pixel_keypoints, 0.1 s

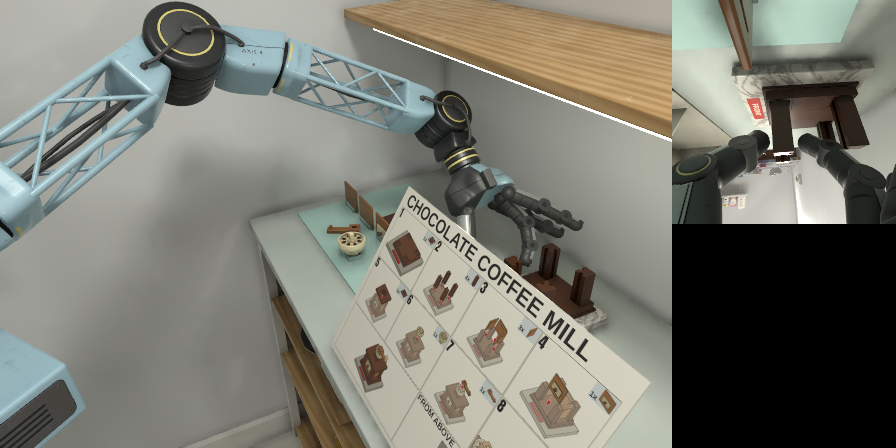R 301 61 905, 39 90 -18, 91 -35 20, 31, tips 0 -28 176, 30 124 157, 0 26 178, -30 123 158. Base. Camera 1438, -8 -85 -52

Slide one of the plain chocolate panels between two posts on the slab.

R640454500658554498683538498t500500500i500499500m500500500r500500500 B500500500
